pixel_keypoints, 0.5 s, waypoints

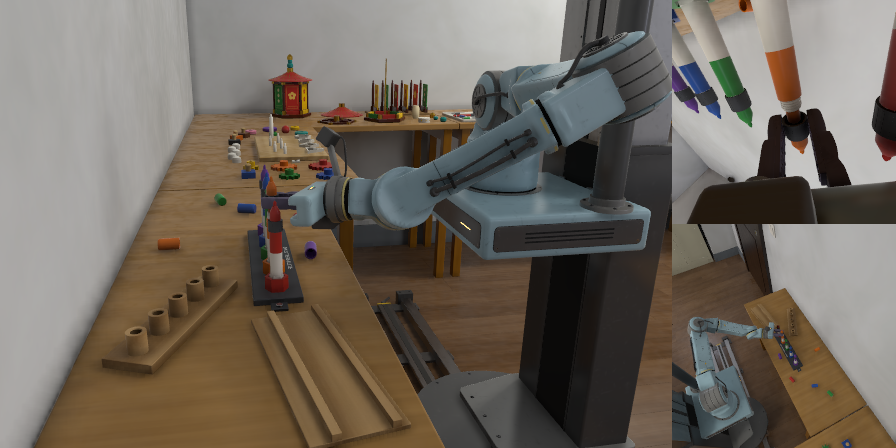R -90 -39 887, -94 -2 34, -34 28 -90, 20. Base. Camera 361, 0 -95 -30

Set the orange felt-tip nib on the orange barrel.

R514476505444471495438477515 B500501500
